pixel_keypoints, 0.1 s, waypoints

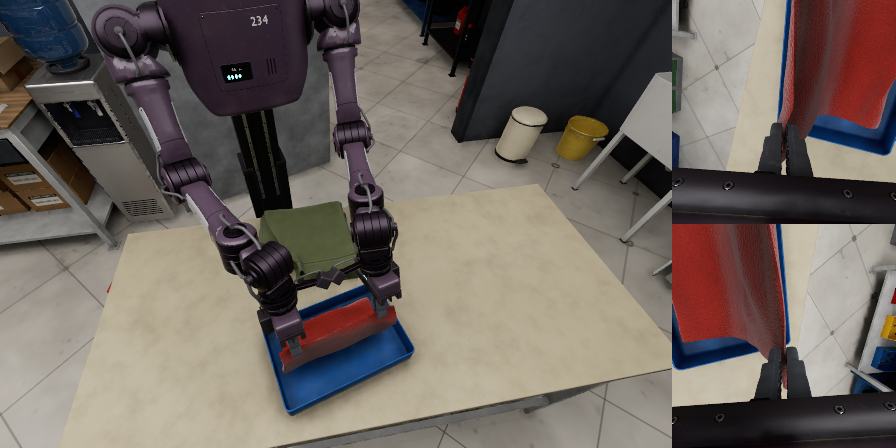R -83 246 634, 15 85 51, 37 43 -82, 5. L 96 187 684, 15 85 51, -37 -43 82, 4. Base. Camera 867, 0 -64 -77

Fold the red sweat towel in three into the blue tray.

R448637500460689506464707499 L542582501544639500548648508 B500500500
